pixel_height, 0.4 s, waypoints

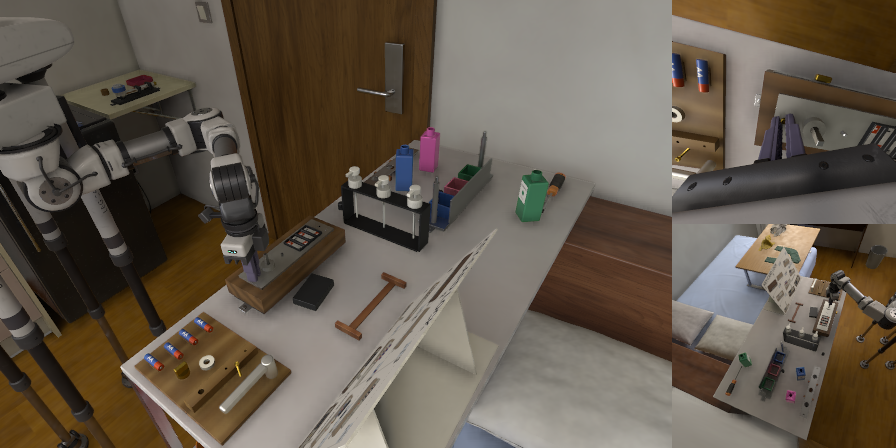R -220 618 688, 0 100 0, 21 0 98, 7. Base. Camera 679, -4 59 81, 100 7 0

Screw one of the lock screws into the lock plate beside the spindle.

R253272062500500500515 B500500500
